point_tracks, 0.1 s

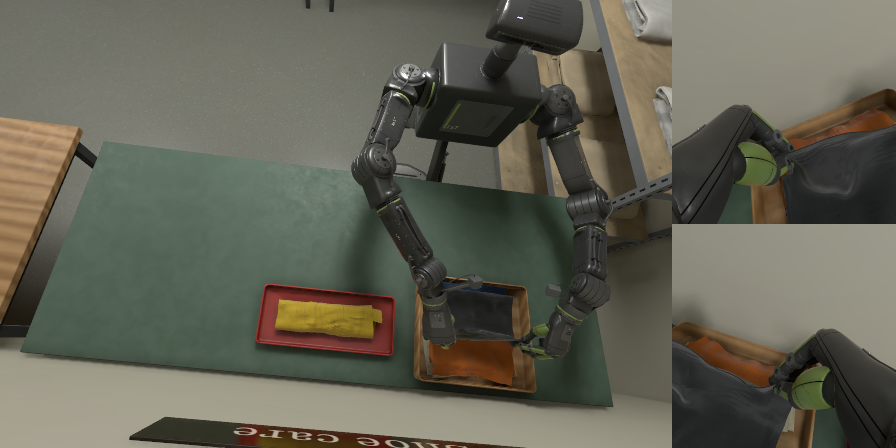R 307 303 865, 40 49 77, -9 86 -50, 0, tips 13 43 124, 24 48 125, 7 50 127, -10 43 56, -22 42 51. L 503 327 870, -45 43 79, 8 -85 51, 0, tips 15 -45 124, 25 -49 125, 6 -49 126, -10 -43 56, -22 -42 51. Base. Camera 1005, 8 -33 -94
0: (442.2, 324.3, 0.772)
1: (448.2, 331.4, 0.870)
2: (448.9, 339.1, 0.860)
3: (0.013, 0.043, 0.124)
4: (0.024, 0.048, 0.125)
5: (0.007, 0.050, 0.127)
6: (-0.010, 0.043, 0.056)
7: (-0.022, 0.042, 0.051)
10: (564.9, 336.8, 0.776)
11: (519.4, 339.6, 0.875)
12: (521.0, 347.3, 0.865)
13: (0.015, -0.045, 0.124)
14: (0.025, -0.049, 0.125)
15: (0.006, -0.049, 0.126)
16: (-0.010, -0.043, 0.056)
17: (-0.022, -0.042, 0.051)
base: (0.000, 0.000, 0.000)

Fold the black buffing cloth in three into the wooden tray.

0: (439.6, 315.5, 0.791)
1: (445.9, 325.3, 0.887)
2: (446.7, 332.7, 0.876)
3: (0.021, 0.082, 0.101)
4: (0.017, 0.030, 0.115)
5: (0.003, 0.028, 0.112)
7: (-0.021, 0.041, 0.051)
10: (559.5, 327.2, 0.797)
11: (516.0, 333.0, 0.894)
12: (517.7, 340.4, 0.883)
13: (0.021, -0.082, 0.102)
14: (0.017, -0.029, 0.115)
15: (0.004, -0.030, 0.112)
17: (-0.021, -0.042, 0.051)
